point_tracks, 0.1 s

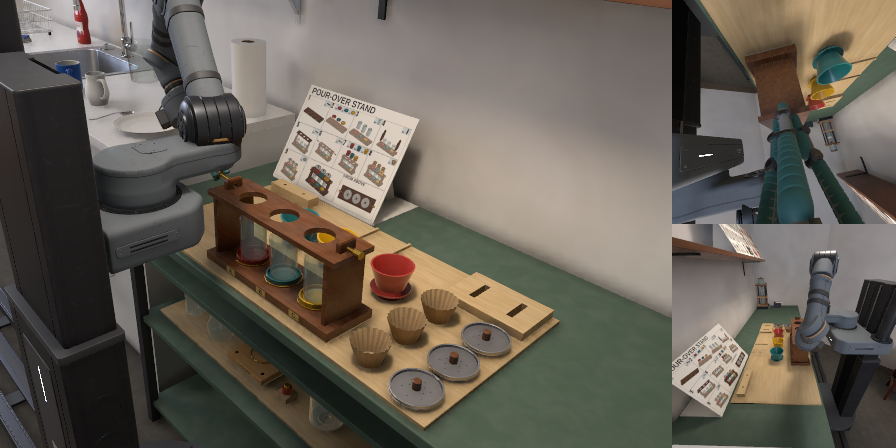R -266 -118 1345, 44 89 -11, 36 -7 93, 18. Base. Camera 1500, 5 -89 -46
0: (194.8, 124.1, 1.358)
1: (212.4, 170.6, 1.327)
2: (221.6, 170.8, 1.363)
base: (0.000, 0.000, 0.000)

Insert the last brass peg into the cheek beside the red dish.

0: (195.1, 125.6, 1.356)
1: (213.2, 172.7, 1.332)
2: (220.2, 172.7, 1.358)
